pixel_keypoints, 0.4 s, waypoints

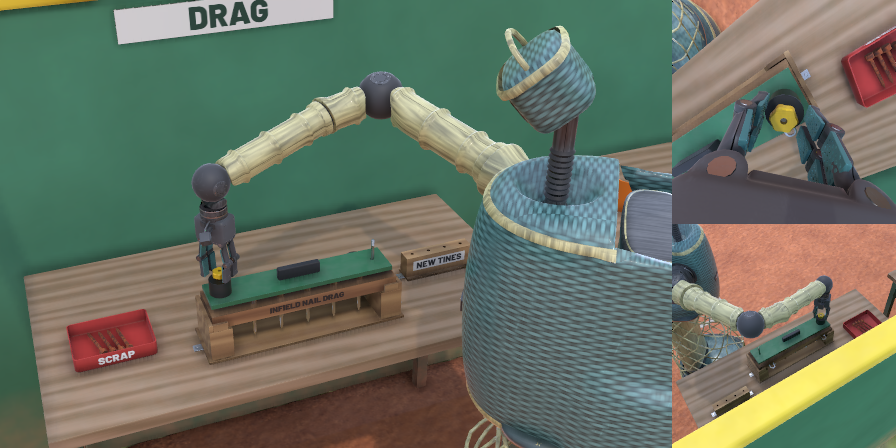R -279 107 2058, 1 87 50, -89 -22 40, 49. Camera 2116, 0 -86 -51

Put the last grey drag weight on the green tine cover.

R387476500405542505377540495
